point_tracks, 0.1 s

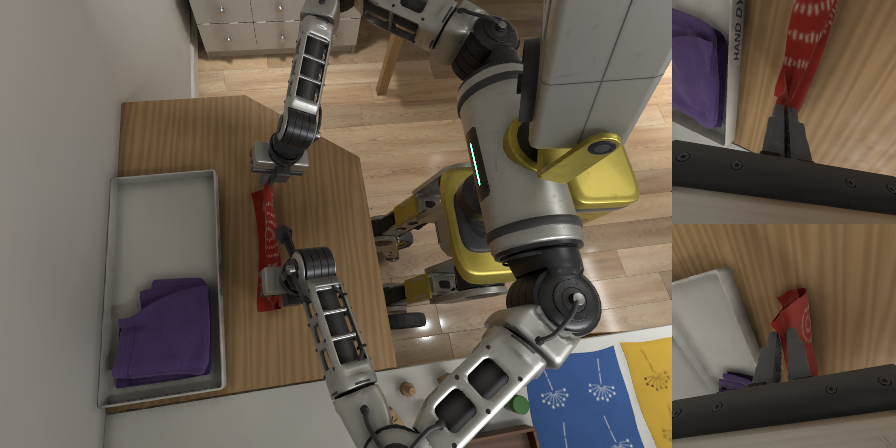R -157 -101 830, -42 33 84, 90 1 44, 9. L -124 139 761, -42 33 85, 90 1 44, 2. Base. Camera 1688, 8 -32 -94
0: (281.8, 152.6, 0.729)
1: (260.1, 178.3, 0.824)
2: (272.4, 179.1, 0.836)
10: (294.6, 277.2, 0.659)
11: (281.3, 288.6, 0.766)
12: (270.9, 289.4, 0.756)
base: (0.000, 0.000, 0.000)

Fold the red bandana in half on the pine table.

0: (288.7, 154.3, 0.740)
1: (265.7, 179.4, 0.834)
2: (277.1, 180.3, 0.846)
10: (301.7, 276.6, 0.671)
11: (285.6, 288.7, 0.775)
12: (276.2, 289.2, 0.766)
